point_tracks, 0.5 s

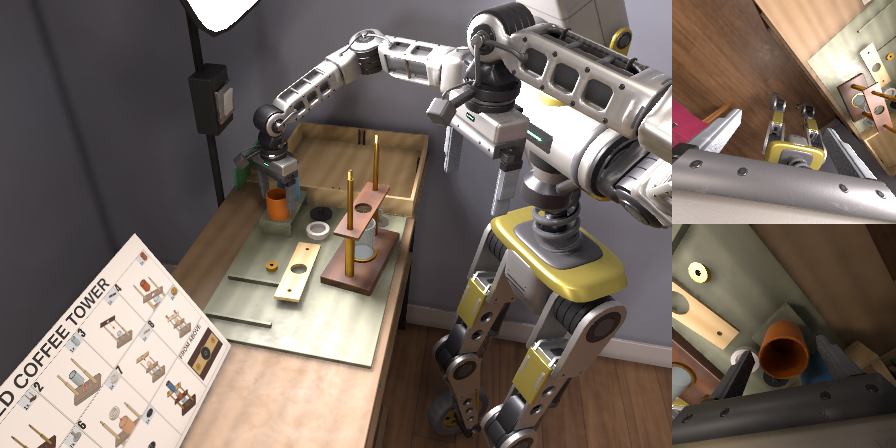R -143 -65 1354, 2 80 61, -73 -40 55, 84. L 194 -56 765, 1 80 60, -37 -56 74, 110. Base. Camera 1664, -1 -80 -60
0: (272.8, 154.3, 1.281)
1: (291.5, 204.7, 1.325)
2: (263.2, 188.8, 1.383)
10: (487.5, 102.8, 0.693)
11: (449.3, 160.8, 0.813)
12: (501.5, 207.7, 0.717)
base: (0.000, 0.000, 0.000)

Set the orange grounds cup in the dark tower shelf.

0: (272.7, 153.1, 1.279)
1: (286.9, 201.1, 1.332)
2: (267.3, 190.1, 1.372)
10: (487.5, 102.8, 0.693)
11: (449.4, 160.8, 0.813)
12: (501.6, 207.7, 0.717)
